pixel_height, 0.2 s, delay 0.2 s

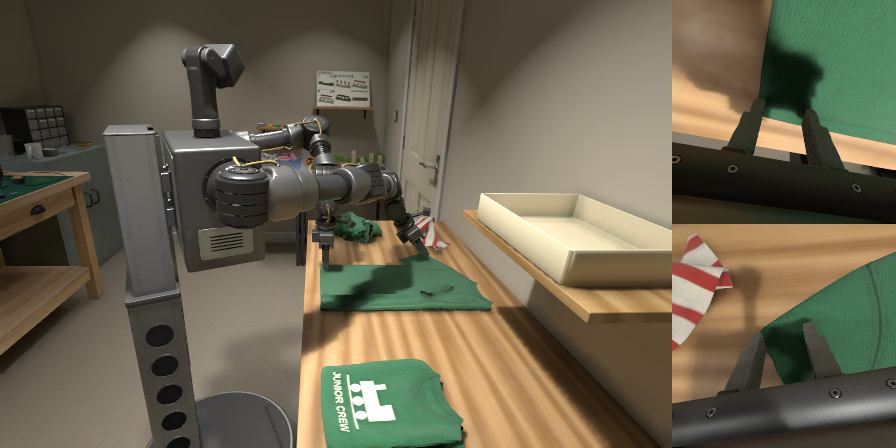R 324 536 1214, 57 81 13, 22 1 -98, 40. L -23 540 1108, -1 100 0, 5 0 -100, 40. Base. Camera 566, 1 34 94, 100 -2 0

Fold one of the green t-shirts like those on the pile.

R421252021500512500500 L324263019500500500500 B500500500
